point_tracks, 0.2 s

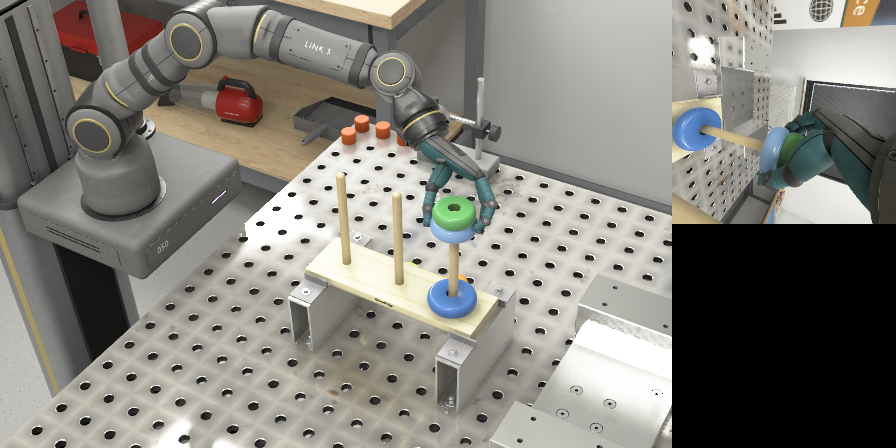R 160 -3 1324, -15 99 -7, 96 13 -25, 57, tips 13 5 105, 18 75 105, 3 73 105. Base. Camera 1114, -6 -77 -63
0: (465.4, 134.3, 1.332)
1: (425.2, 217.5, 1.333)
2: (481.4, 224.6, 1.314)
3: (0.013, 0.005, 0.105)
4: (0.018, 0.075, 0.105)
5: (0.003, 0.073, 0.105)
base: (0.000, 0.000, 0.000)

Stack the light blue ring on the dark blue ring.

0: (464.6, 161.8, 1.363)
1: (430.5, 243.8, 1.362)
2: (475.1, 249.7, 1.346)
3: (0.014, 0.028, 0.103)
4: (0.017, 0.059, 0.104)
5: (0.004, 0.066, 0.104)
